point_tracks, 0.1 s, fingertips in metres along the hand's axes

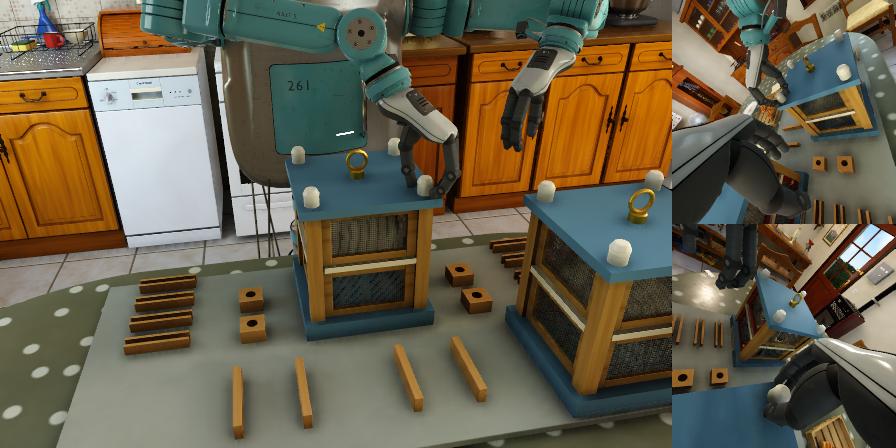R 131 -60 793, 0 87 50, 81 29 -51, 26, tips 15 25 125, 21 66 126, 4 66 126. L 304 -145 888, 2 88 48, 65 -38 66, 59, tips 15 -10 124, 21 -84 125, 4 -84 125. Base. Camera 591, -3 -88 -48
0: (431.7, 101.2, 0.734)
1: (410.8, 177.8, 0.805)
2: (439.2, 185.6, 0.782)
3 thumb: (0.015, 0.025, 0.125)
4 index: (0.021, 0.066, 0.126)
5 middle: (0.004, 0.066, 0.126)
10: (532.1, 59.3, 0.831)
11: (531.3, 127.9, 0.914)
12: (510.4, 141.0, 0.862)
13 thumb: (0.015, -0.010, 0.124)
14 index: (0.021, -0.084, 0.125)
15 middle: (0.004, -0.084, 0.125)
base: (0.000, 0.000, 0.000)

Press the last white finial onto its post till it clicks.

0: (431.7, 100.9, 0.733)
1: (409.4, 177.2, 0.806)
2: (440.8, 185.9, 0.780)
3 thumb: (0.015, 0.024, 0.125)
4 index: (0.021, 0.070, 0.126)
5 middle: (0.004, 0.070, 0.126)
10: (532.2, 59.1, 0.831)
11: (531.4, 127.7, 0.915)
12: (510.5, 140.9, 0.862)
13 thumb: (0.016, -0.009, 0.125)
